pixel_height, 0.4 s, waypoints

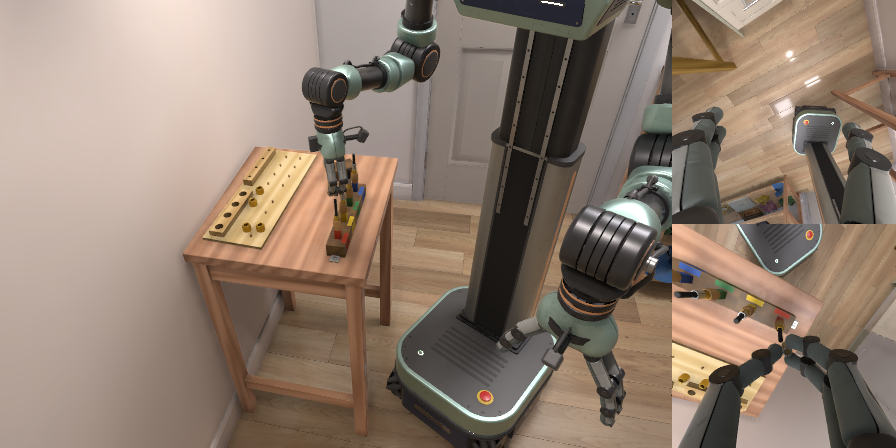R -43 662 910, 2 100 -6, 26 -6 -96, 1, tips 0 -10 145, 12 10 146, -12 7 147. L 256 597 374, 0 100 0, -72 0 69, 126, tips 0 75 145, 12 -74 147, -12 -74 147. Base. Camera 850, -4 65 76, 100 6 0

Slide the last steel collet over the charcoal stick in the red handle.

R333189176500500500499t500501499i500499499m500498499 L555374253500500500500 B500500500
